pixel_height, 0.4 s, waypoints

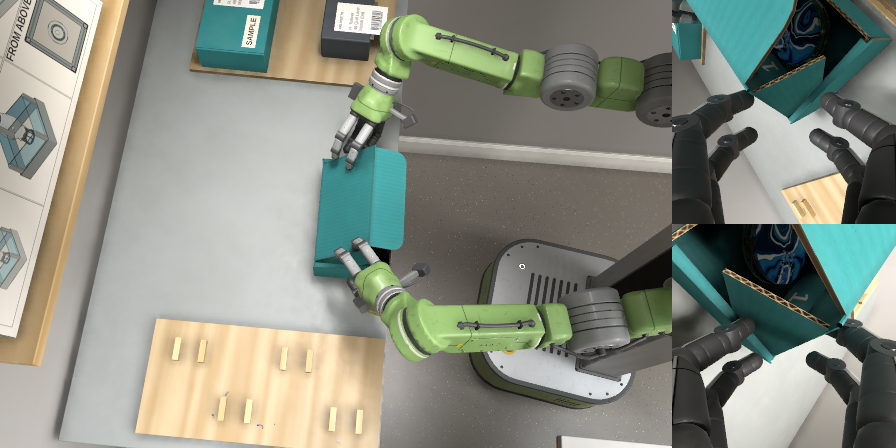R 25 1168 570, -40 71 -59, -40 -71 -58, 50, tips 18 -32 146, 18 34 147, -18 28 147, -18 -28 146. L 31 1141 332, -36 70 61, 35 71 -61, 55, tips 19 38 147, 18 -33 147, -18 -32 147, -18 32 147. Base. Camera 1287, 0 94 34, 100 0 0

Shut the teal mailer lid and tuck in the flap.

R356154121500503500517t500491500i500509499m500512500r500489500 L378251203500467499491t500494500i500506500m500504500r500496500 B500500500
